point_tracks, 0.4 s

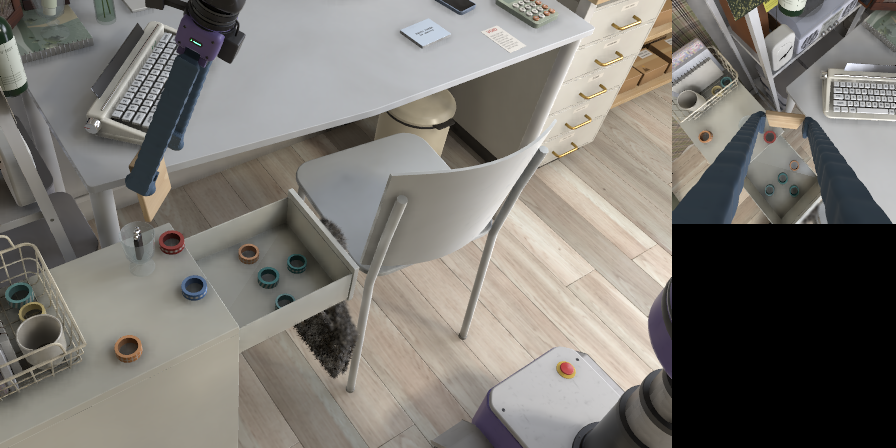R -294 -109 1133, -42 54 73, 25 -70 67, 89. Camera 918, 11 -66 -75
0: (174.7, 108.2, 1.046)
1: (141.7, 178.4, 1.097)
2: (169.7, 136.1, 1.170)

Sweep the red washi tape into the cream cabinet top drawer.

0: (177.9, 128.1, 1.070)
1: (146.5, 194.0, 1.124)
2: (170.6, 154.9, 1.191)
